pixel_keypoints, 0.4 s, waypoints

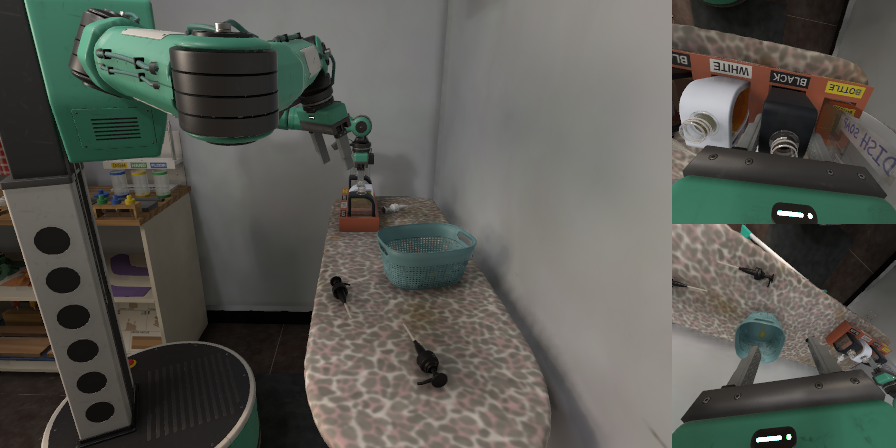R 0 -136 839, 28 81 52, -62 -27 74, 71. L 89 -141 1427, 0 94 34, 5 -34 94, 56. Base. Camera 1170, -1 -94 -35

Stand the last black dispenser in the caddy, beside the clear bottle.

R482323500 L524395502523442499524448506 B500500500
